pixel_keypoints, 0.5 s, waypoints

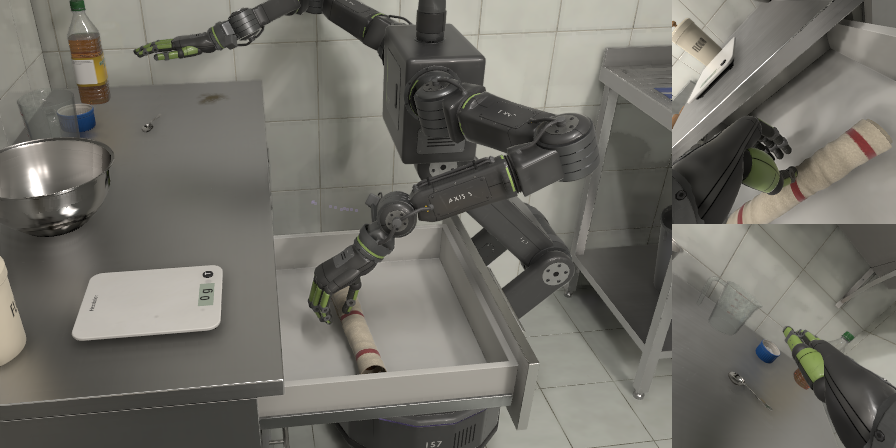R -407 -370 1684, -46 78 43, -88 -35 -31, 29, tips 56 104 74, 27 143 97, 4 153 102, -18 145 97, -40 123 85. L 1 155 1217, 2 86 50, 99 -10 13, 20, tips 17 -30 124, 21 -64 126, 4 -64 125, -12 -65 121, -28 -67 109. Base. Camera 1572, -1 -86 -51

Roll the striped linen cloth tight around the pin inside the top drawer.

R356217500349288501328273499t500500500i500500500m500500500r500501500l500500500 L492545500506625500482630500t499501500i500500500m500500500r500500500l500500500 B500500500
